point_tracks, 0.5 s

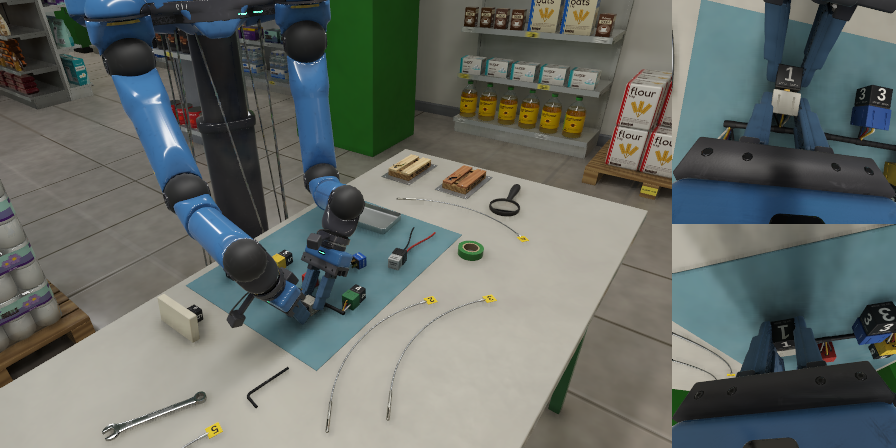R -82 185 986, 34 55 76, -77 -31 56, 27. L -51 164 1016, -33 94 6, -77 -31 57, 29. Base. Camera 693, -4 -85 -52
0: (270.4, 285.9, 0.894)
1: (304.0, 316.3, 0.972)
2: (287.8, 307.1, 0.999)
10: (329.5, 247.0, 1.009)
11: (302.9, 294.8, 1.030)
12: (319.7, 303.9, 1.002)
base: (0.000, 0.000, 0.000)

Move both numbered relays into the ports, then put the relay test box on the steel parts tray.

0: (262.5, 291.4, 0.888)
1: (294.9, 317.4, 0.973)
2: (288.4, 313.1, 0.985)
10: (331.1, 245.9, 1.011)
11: (310.0, 296.2, 1.027)
12: (316.8, 299.8, 1.015)
base: (0.000, 0.000, -0.001)
